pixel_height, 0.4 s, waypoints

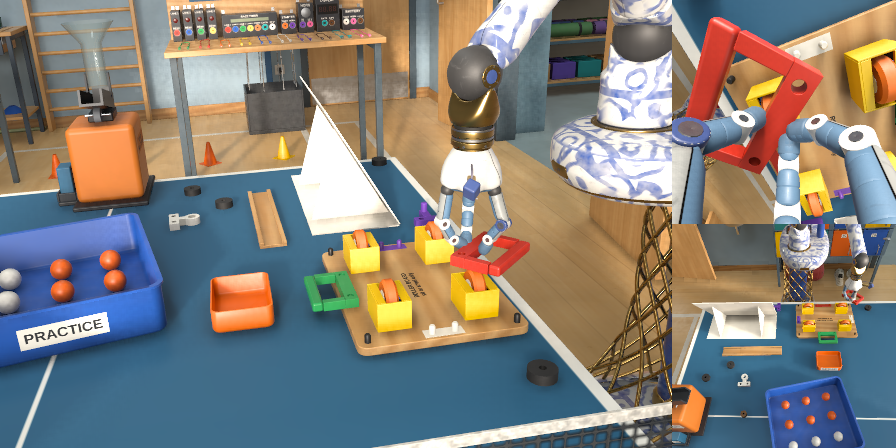R 179 420 949, 0 100 1, -77 -1 64, 12, tips 0 -24 146, 7 7 142, -3 7 145. Base. Camera 566, -2 37 93, 100 5 0

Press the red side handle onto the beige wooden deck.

R474232126500441499522t501538474i470479469m525467468 B500500500
